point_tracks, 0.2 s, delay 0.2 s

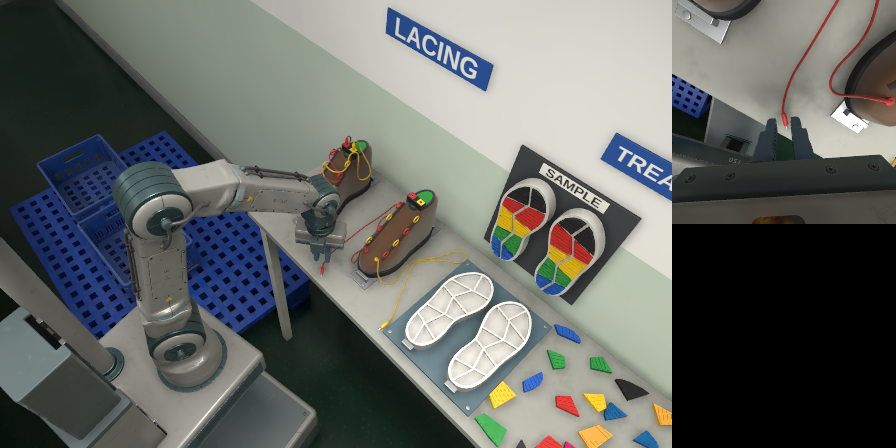R -33 78 1177, 1 60 80, 98 14 -12, 16. Camera 1034, 0 -61 -79
0: (319.7, 225.4, 1.081)
1: (314.1, 253.9, 1.179)
2: (328.6, 256.1, 1.175)

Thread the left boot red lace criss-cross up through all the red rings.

0: (319.9, 224.3, 1.081)
1: (314.0, 254.2, 1.177)
2: (328.8, 254.8, 1.175)
